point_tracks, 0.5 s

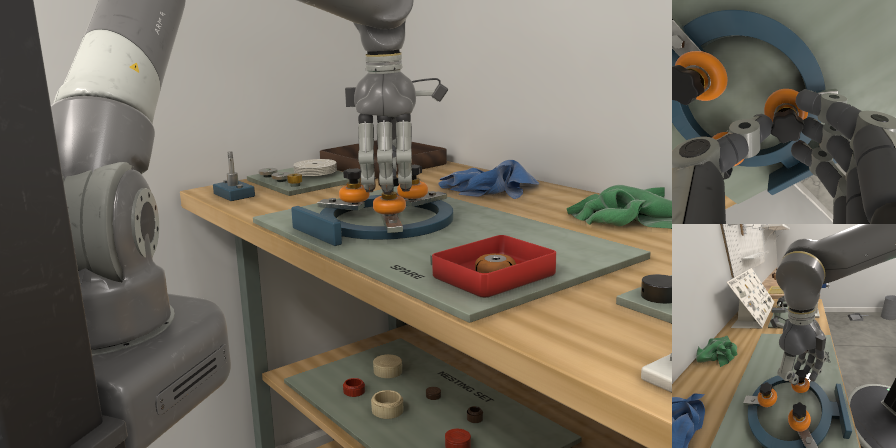R 88 -81 1261, 6 96 28, -12 29 -95, 28, tips 0 -24 175, 30 20 177, 0 28 178, -30 20 177. Base. Camera 390, -6 -96 -28
0: (384.4, 104.2, 1.227)
1: (387.7, 171.9, 1.284)
2: (386.3, 178.4, 1.238)
3: (0.000, -0.024, 0.175)
4: (0.030, 0.020, 0.177)
5: (0.000, 0.028, 0.178)
6: (-0.030, 0.020, 0.177)
base: (0.000, 0.000, 0.000)

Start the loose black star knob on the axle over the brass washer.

0: (386.5, 104.9, 1.226)
1: (398.0, 174.5, 1.266)
2: (380.0, 177.3, 1.254)
3: (0.000, -0.023, 0.175)
5: (0.000, 0.027, 0.178)
6: (-0.030, 0.021, 0.177)
